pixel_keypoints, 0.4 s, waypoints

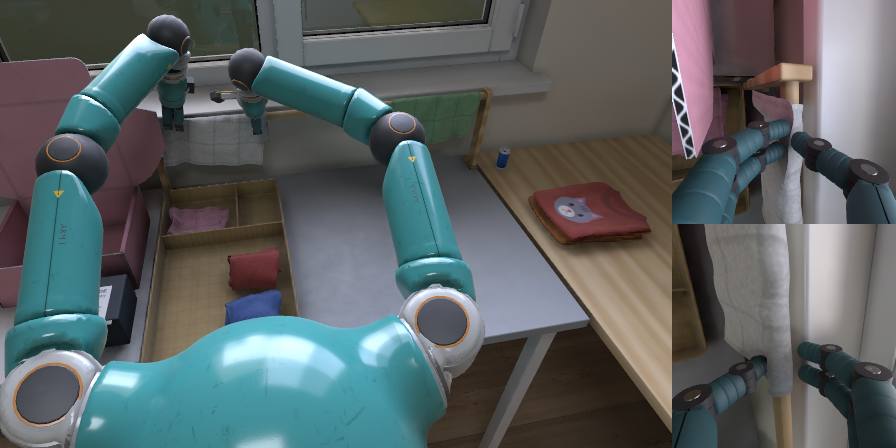R -184 -250 1059, -12 11 99, -14 -99 9, 25, tips 0 -22 146, 12 20 147, -12 20 147. L -355 -226 1018, -26 44 86, -11 -90 43, 1, tips 0 15 144, 12 -3 146, -12 -5 146. Base. Camera 721, 0 -76 -65

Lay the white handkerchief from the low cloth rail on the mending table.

R416300491419341493418322491t500506499i500500500m500500500 L337289503339342501339350504t500498499i500504499m500506498 B500500500
